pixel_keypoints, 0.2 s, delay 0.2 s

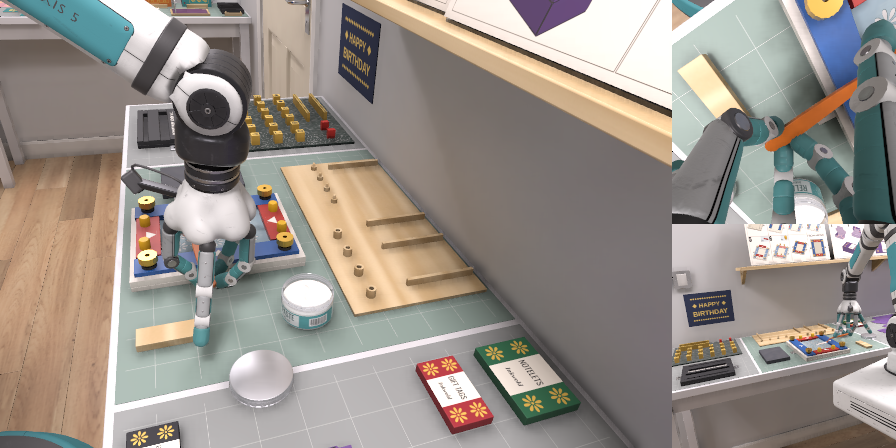R -164 67 638, -17 78 60, 90 -12 42, 11, tips 0 -14 146, 94 -31 144, 8 11 145, -8 11 145, -99 -32 141. Base. Camera 462, 6 -84 -55

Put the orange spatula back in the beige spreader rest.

R342465445339575473371582448t500534471i505498496m496470480r503476486l498500499 B500500500
